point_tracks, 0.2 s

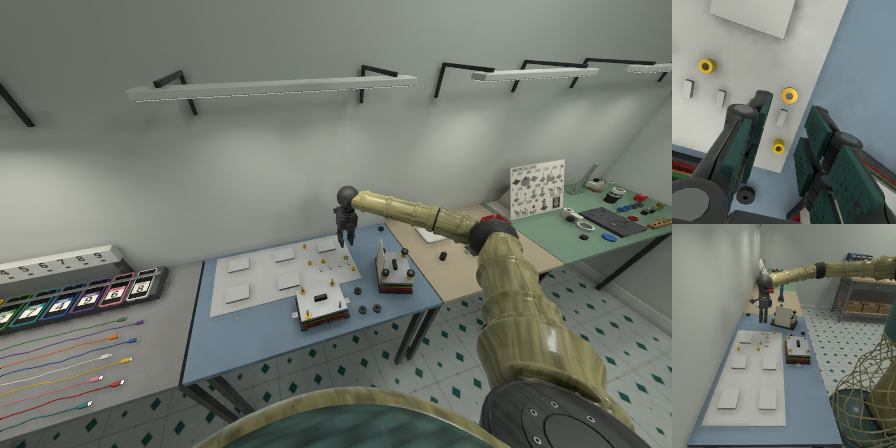R 43 73 1012, -1 77 64, 95 -19 25, 31. Base. Camera 829, 0 -77 -64
0: (345.7, 218.4, 0.935)
1: (339.2, 240.4, 1.005)
2: (349.9, 238.0, 1.018)
base: (0.000, 0.000, 0.000)

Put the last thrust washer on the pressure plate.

0: (346.2, 218.3, 0.937)
1: (339.9, 240.3, 1.008)
2: (350.6, 238.0, 1.020)
